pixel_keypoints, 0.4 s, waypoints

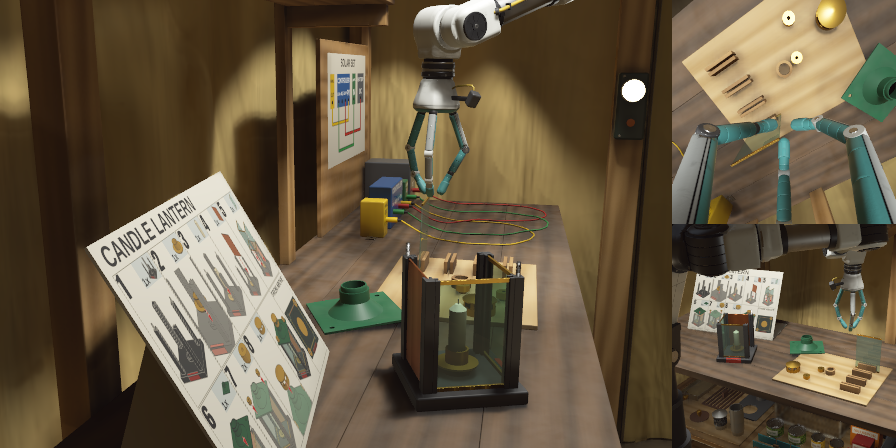R 180 -65 1303, -2 98 22, -97 3 -23, 20, tips 0 -16 199, 14 9 199, -14 8 199. Camera 402, 0 -98 -22

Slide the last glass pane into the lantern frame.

R593350537601442532577441543t500501500i500500500m500500500
